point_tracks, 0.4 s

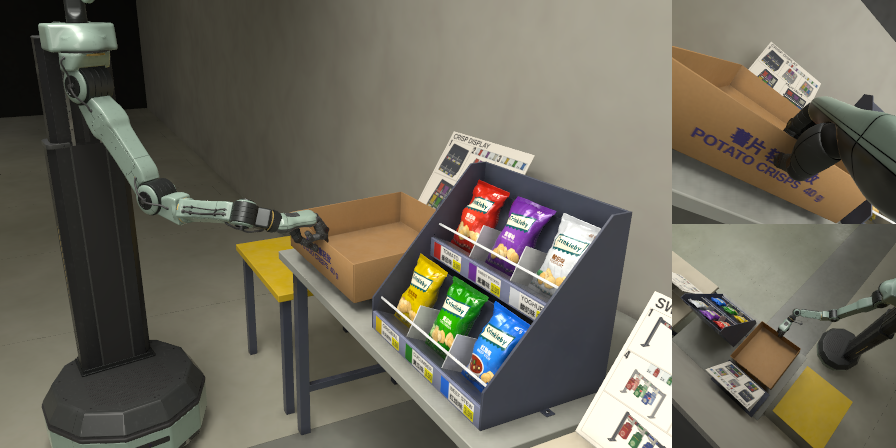R -55 63 1864, 48 74 48, 81 -58 10, 0, tips 19 44 147, 29 63 148, 11 64 149, -13 49 72. Base. Camera 1562, -1 -94 -33
0: (296.9, 214.3, 1.807)
1: (314.3, 245.8, 1.863)
2: (319.7, 241.9, 1.865)
3: (0.019, 0.044, 0.147)
4: (0.029, 0.063, 0.148)
5: (0.011, 0.064, 0.149)
6: (-0.013, 0.049, 0.072)
base: (0.000, 0.000, 0.000)

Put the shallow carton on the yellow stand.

0: (281.5, 200.6, 1.850)
1: (299.5, 231.4, 1.907)
2: (304.6, 227.6, 1.908)
3: (0.024, 0.080, 0.130)
4: (0.027, 0.047, 0.141)
5: (0.007, 0.047, 0.139)
6: (-0.013, 0.050, 0.068)
base: (0.000, 0.000, 0.001)
